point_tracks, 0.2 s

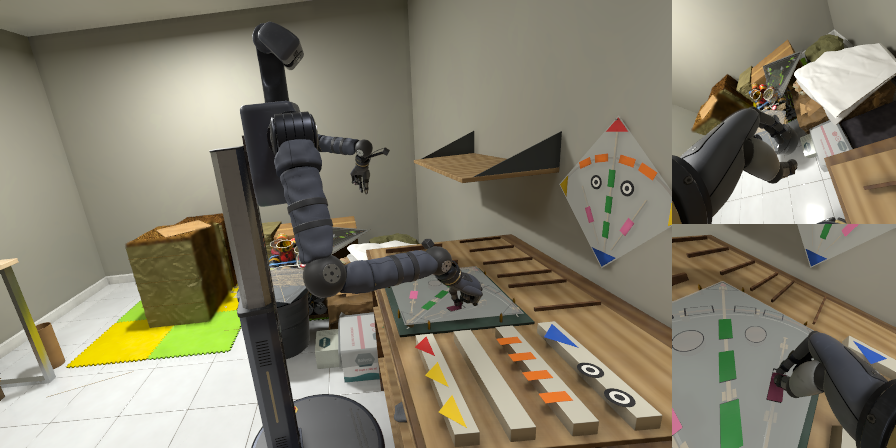R 369 230 994, 5 81 58, 99 -14 11, 0, tips 15 38 125, 17 51 125, 7 44 70, -10 41 62, -22 39 56. L 133 -156 1543, 11 96 27, 19 25 -95, 33, tips 15 -23 125, 24 -71 126, 6 -71 125, -10 -40 66, -21 -39 59. Base. Camera 1427, -11 -96 -27
0: (466.4, 270.9, 0.925)
1: (456.1, 301.0, 0.993)
2: (462.4, 300.0, 0.995)
3: (0.015, 0.038, 0.125)
4: (0.017, 0.051, 0.125)
5: (0.007, 0.044, 0.070)
6: (-0.010, 0.041, 0.062)
7: (-0.022, 0.039, 0.056)
10: (361.5, 163.1, 1.511)
11: (365.5, 190.1, 1.518)
12: (362.4, 188.4, 1.568)
13: (0.015, -0.023, 0.125)
14: (0.024, -0.071, 0.126)
15: (0.006, -0.071, 0.125)
16: (-0.010, -0.040, 0.066)
17: (-0.021, -0.039, 0.059)
base: (0.000, 0.000, 0.000)

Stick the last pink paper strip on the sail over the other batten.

0: (460.8, 274.5, 0.922)
1: (454.9, 303.2, 0.994)
2: (461.4, 301.3, 0.996)
3: (0.016, 0.038, 0.124)
4: (0.017, 0.050, 0.125)
5: (0.007, 0.044, 0.071)
7: (-0.021, 0.040, 0.057)
14: (0.024, -0.070, 0.126)
15: (0.006, -0.070, 0.125)
